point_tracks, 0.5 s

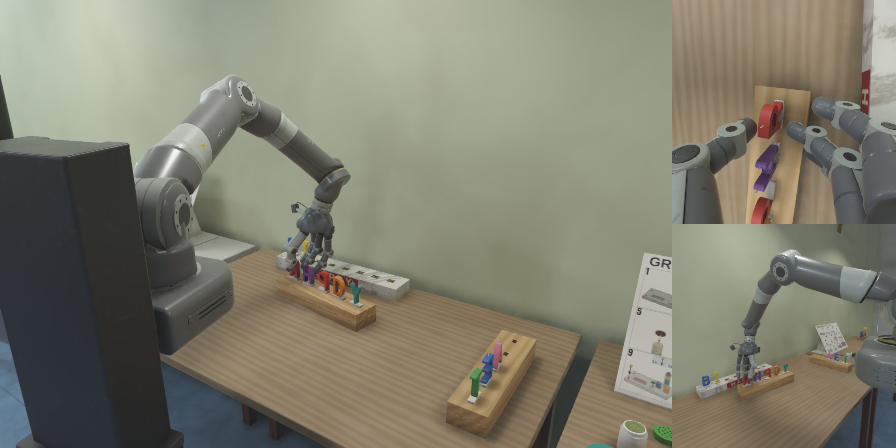R -100 115 1492, -32 90 29, 65 -2 76, 32, tips 0 -43 176, 30 39 178, 0 13 178, -30 38 178. Camera 680, -2 -95 -32
0: (313.7, 225.5, 1.457)
1: (294.9, 262.7, 1.472)
2: (307.2, 261.3, 1.512)
3: (0.000, -0.043, 0.176)
4: (0.030, 0.039, 0.178)
5: (0.000, 0.013, 0.178)
6: (-0.030, 0.038, 0.178)

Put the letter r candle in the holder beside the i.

0: (313.6, 225.5, 1.457)
1: (297.8, 262.4, 1.481)
2: (304.4, 261.6, 1.503)
3: (0.000, -0.033, 0.176)
5: (0.000, -0.003, 0.171)
6: (-0.030, 0.039, 0.178)
